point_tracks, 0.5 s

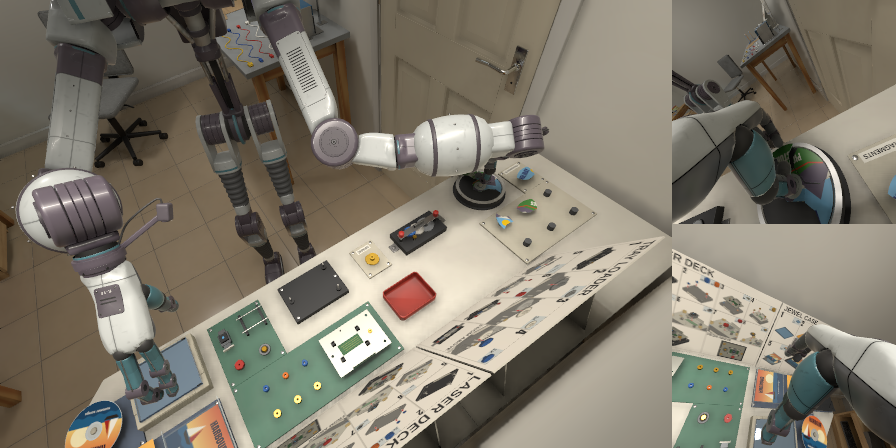R -277 198 589, 11 60 79, 21 76 -61, 119, tips 21 -14 152, 30 130 154, 6 130 155. L 408 -149 1084, 8 61 79, 60 60 -53, 14, tips 24 -34 133, 26 -83 135, 8 -54 84. Base. Camera 849, -11 -60 -79
0: (125.2, 314.1, 0.494)
1: (169.7, 305.1, 0.631)
2: (163.4, 387.2, 0.546)
3: (0.021, -0.014, 0.152)
4: (0.030, 0.130, 0.154)
5: (0.006, 0.130, 0.155)
10: (478.4, 142.7, 0.990)
11: (473.8, 176.8, 1.075)
12: (464.8, 170.9, 1.093)
13: (0.024, -0.034, 0.133)
14: (0.026, -0.083, 0.135)
15: (0.008, -0.054, 0.084)
base: (0.000, 0.000, 0.000)

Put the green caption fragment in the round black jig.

0: (125.3, 314.5, 0.494)
1: (169.7, 305.4, 0.632)
2: (163.6, 387.4, 0.547)
10: (477.2, 146.0, 0.999)
11: (470.9, 178.3, 1.088)
12: (465.7, 174.8, 1.099)
13: (0.024, -0.036, 0.132)
14: (0.026, -0.081, 0.134)
15: (0.008, -0.054, 0.085)
